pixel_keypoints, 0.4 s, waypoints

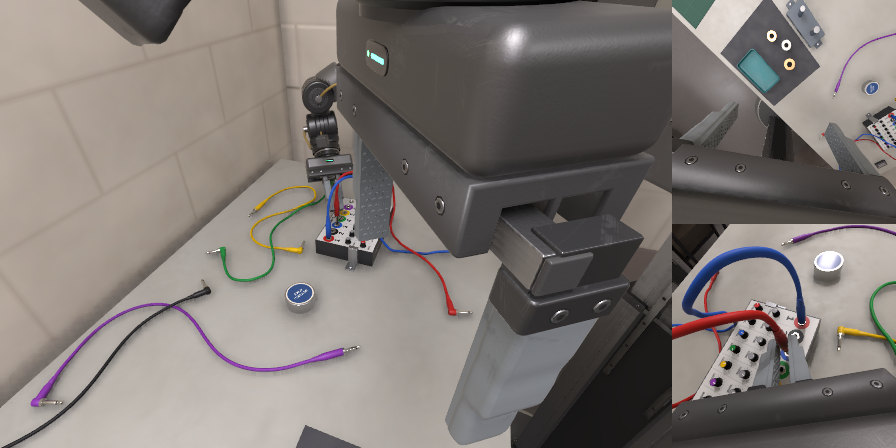R 0 -44 838, 17 97 -19, -98 14 -16, 12. L 37 32 172, 2 80 59, -24 -57 78, 110. Base. Camera 1358, -2 -80 -59

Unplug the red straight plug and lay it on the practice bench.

R491391485503460485495462487 L621169502 B500500500
